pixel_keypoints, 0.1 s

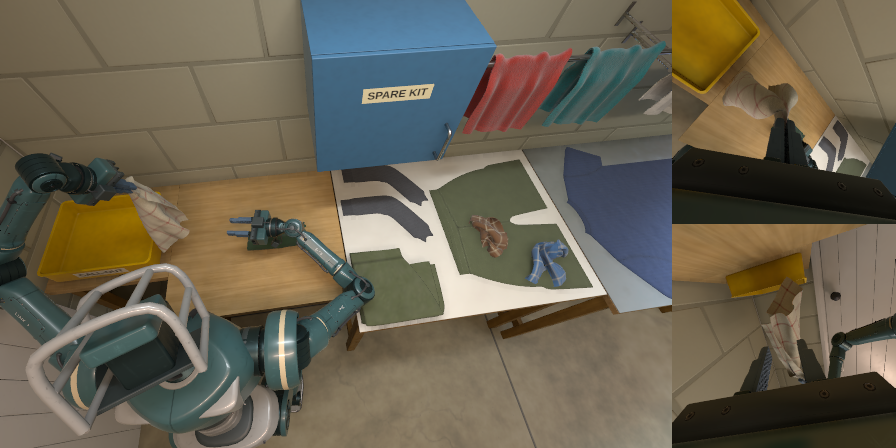R -348 10 1014, -100 -2 2, -3 88 -48, 36. L -550 -96 801, 14 2 99, 73 -67 -9, 2. Base. Camera 1080, 2 -49 -87

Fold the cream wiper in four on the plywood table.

R425494511390489503388507508 L251433500296441501292447499 B500500500
